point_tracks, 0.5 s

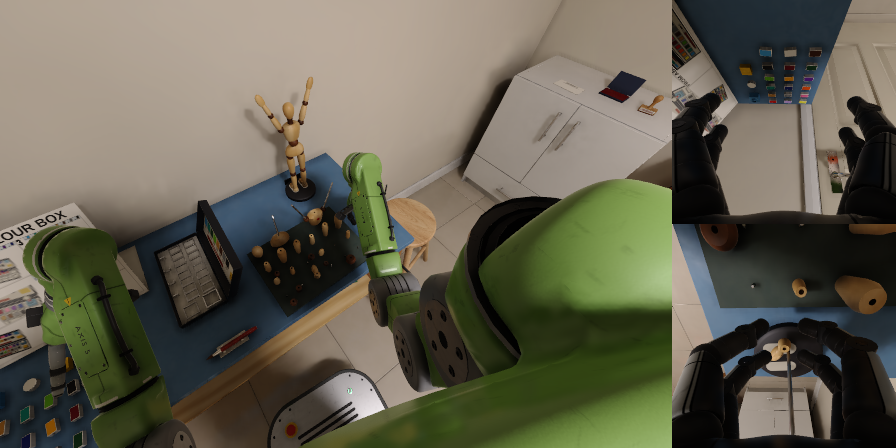R 86 -2 870, 9 51 85, -62 -64 45, 27, tips 19 -22 147, 18 22 147, -18 22 147, -18 -22 147. L -491 229 501, -49 74 47, 56 67 -48, 125, tips 18 70 147, 18 -70 146, -18 -70 147, -18 70 147. Base. Head -29 54. Camera 1517, 0 -58 -81
0: (361.5, 200.4, 0.768)
1: (366.8, 227.1, 0.859)
2: (357.0, 217.6, 0.881)
3: (0.019, -0.022, 0.147)
4: (0.018, 0.022, 0.147)
5: (-0.018, 0.022, 0.147)
6: (-0.018, -0.022, 0.147)
10: (70.6, 308.6, 0.445)
11: (72.6, 384.6, 0.466)
12: (65.5, 314.2, 0.536)
13: (0.018, 0.070, 0.147)
14: (0.018, -0.070, 0.146)
15: (-0.018, -0.070, 0.147)
16: (-0.018, 0.070, 0.147)
base: (0.000, 0.000, 0.000)
head: (-0.508, 0.950)

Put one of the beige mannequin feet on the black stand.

0: (365.6, 202.9, 0.794)
1: (369.6, 227.9, 0.887)
2: (361.3, 220.1, 0.906)
3: (0.019, -0.018, 0.145)
4: (0.018, 0.016, 0.145)
5: (-0.018, 0.015, 0.146)
6: (-0.018, -0.016, 0.145)
10: (70.7, 308.4, 0.445)
11: (72.7, 384.2, 0.467)
12: (65.7, 314.1, 0.536)
